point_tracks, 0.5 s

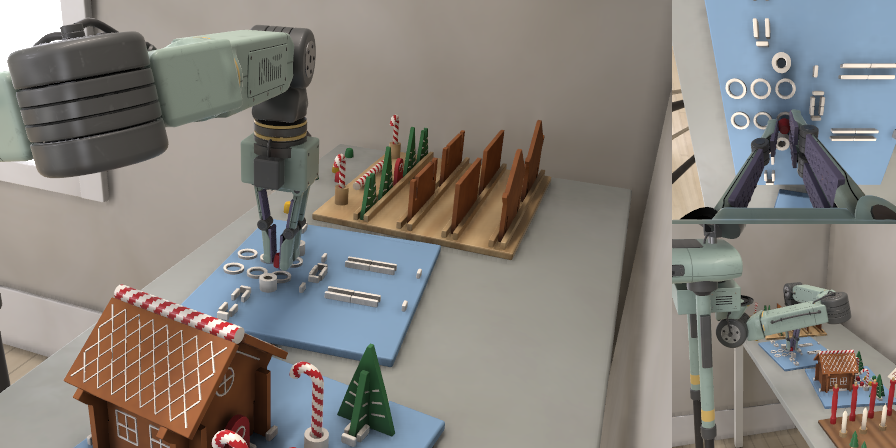R -72 33 966, -3 91 40, 95 15 -26, 13. Base. Camera 474, 3 -91 -40
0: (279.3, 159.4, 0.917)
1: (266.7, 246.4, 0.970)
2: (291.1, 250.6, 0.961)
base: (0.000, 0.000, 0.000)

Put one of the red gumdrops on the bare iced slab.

0: (279.8, 164.9, 0.919)
1: (268.2, 251.5, 0.972)
2: (291.0, 255.3, 0.964)
